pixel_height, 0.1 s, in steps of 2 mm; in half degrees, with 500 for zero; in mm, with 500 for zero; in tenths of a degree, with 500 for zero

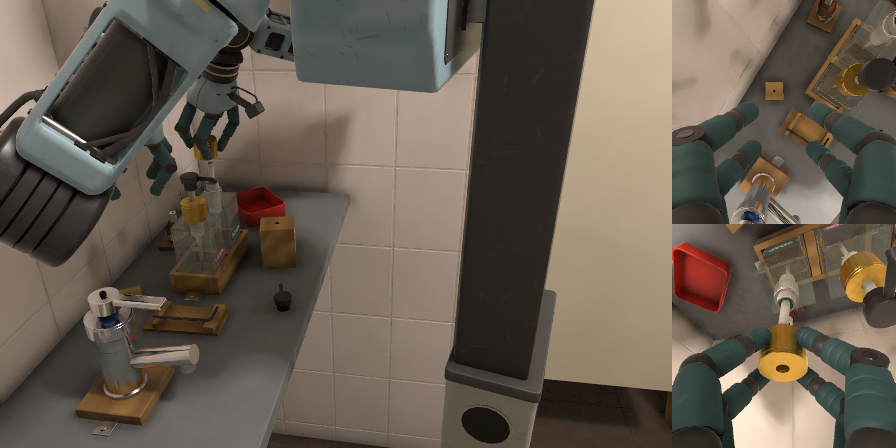R -230 333 929, -31 92 22, -49 4 -87, 18, tips 19 -17 130, 19 17 130, -19 16 130, -19 -18 130. L -301 328 763, -21 94 26, 91 9 40, 39, tips 19 28 131, 19 -28 131, -19 -28 131, -19 28 131. Base. Camera 1376, -1 47 88, 100 2 0

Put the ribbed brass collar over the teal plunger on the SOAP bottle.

R205144520499500499485t499512496i500480491m500481491r500520492 L133180524500500500501t500500500i500500500m500500500r500500500 B500500500
